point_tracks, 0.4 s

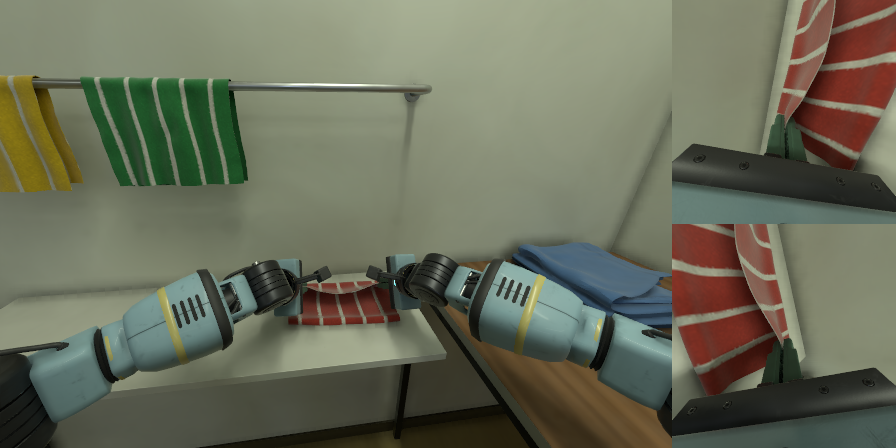R 116 146 652, -28 23 93, -6 -97 23, 2. L -83 153 639, 16 23 96, 6 97 -24, 2. Base. Head 0 22. Camera 415, 0 -93 -37
0: (407.6, 280.2, 0.540)
1: (382.2, 286.2, 0.649)
2: (381.3, 277.2, 0.654)
10: (283.8, 286.0, 0.524)
11: (301.2, 290.6, 0.636)
12: (300.9, 281.4, 0.642)
base: (0.000, 0.000, 0.000)
head: (-0.001, 0.384)

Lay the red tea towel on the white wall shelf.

0: (410.8, 291.9, 0.521)
1: (384.2, 298.0, 0.629)
2: (383.3, 289.4, 0.634)
10: (282.5, 299.2, 0.505)
11: (300.5, 303.1, 0.616)
12: (300.3, 294.3, 0.621)
head: (0.001, 0.384)
